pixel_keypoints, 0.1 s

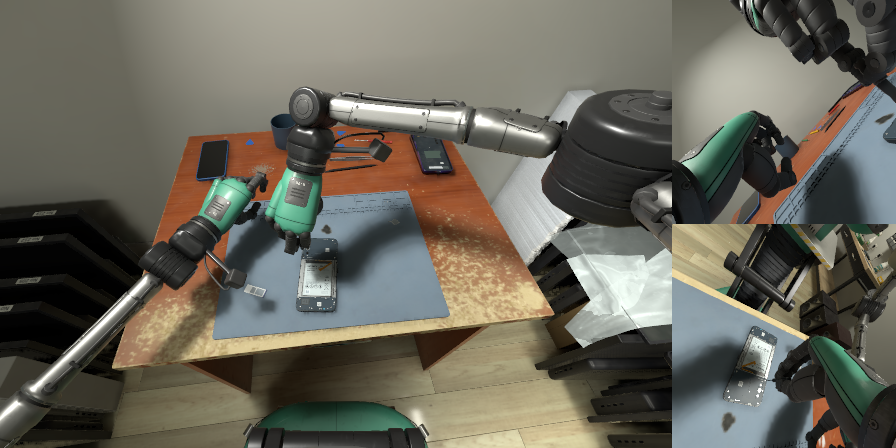R -57 26 505, -9 49 87, -25 83 -50, 0, tips 12 38 124, 21 48 122, 4 55 123, -9 33 67, -19 34 62. L -157 -58 589, 26 -20 94, -38 88 29, 10, tips 17 -29 107, 18 -65 108, 6 -43 74, -10 -40 66, -21 -40 60. Base. Head 0 44. Camera 1259, 0 -60 -80

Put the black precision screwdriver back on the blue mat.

R467464499470511502465528497t499508497i500499500m501494497r500500500l501500500 L389468500423465498427450502t500500500i500501500m500500500r500500499l500500500 B500500500 E500500
